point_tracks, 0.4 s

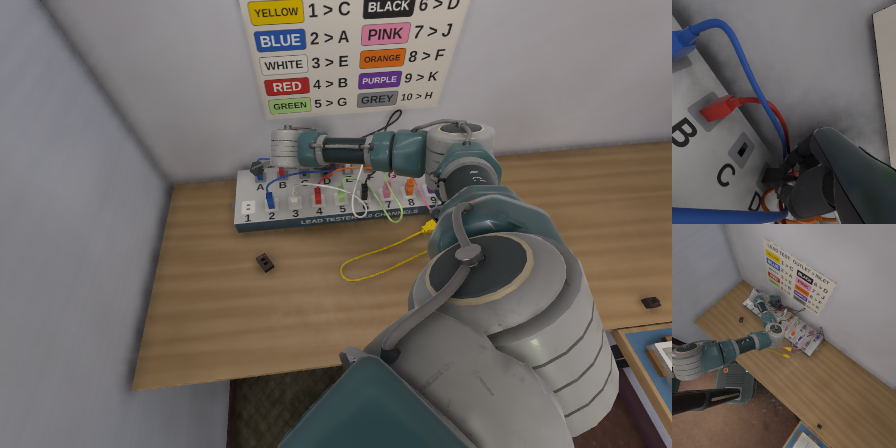R -31 -155 835, 47 41 79, -12 -85 51, 0, tips 13 43 122, 14 68 126, 7 44 65, -10 41 58, -21 40 53. Base. Head -45 57. Camera 697, 0 -54 -84
0: (298.5, 137.5, 0.741)
1: (323.8, 168.2, 0.830)
2: (323.1, 162.6, 0.840)
3: (0.013, 0.043, 0.122)
4: (0.014, 0.068, 0.126)
5: (0.007, 0.044, 0.065)
6: (-0.010, 0.041, 0.058)
7: (-0.021, 0.040, 0.053)
base: (0.000, 0.000, 0.000)
head: (-0.783, 1.001)

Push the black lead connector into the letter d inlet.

0: (299.8, 140.2, 0.747)
1: (324.8, 170.8, 0.835)
2: (324.1, 165.2, 0.845)
3: (0.017, 0.051, 0.117)
4: (0.019, 0.042, 0.117)
5: (0.006, 0.044, 0.067)
6: (-0.010, 0.041, 0.060)
